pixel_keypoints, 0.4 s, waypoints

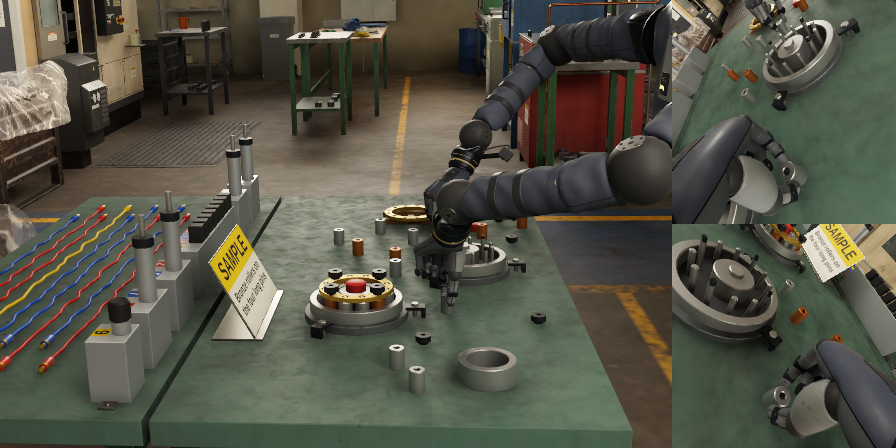R 249 15 1987, 3 96 26, -75 19 -63, 10, tips 15 29 125, 15 65 126, 6 44 74, -10 40 66, -21 40 59. L 197 125 1594, 3 96 26, 19 25 -95, 11, tips 15 -29 124, 15 -65 125, 6 -44 74, -10 -40 66, -21 -39 60. Base. Camera 1435, -3 -96 -27

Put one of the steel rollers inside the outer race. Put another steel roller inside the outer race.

R611429500614507498608509502t503524491i504478491m500500497r500500497l500500497 L610506500611606503608600497t501483495i502516495m500500497r500500497l501499498
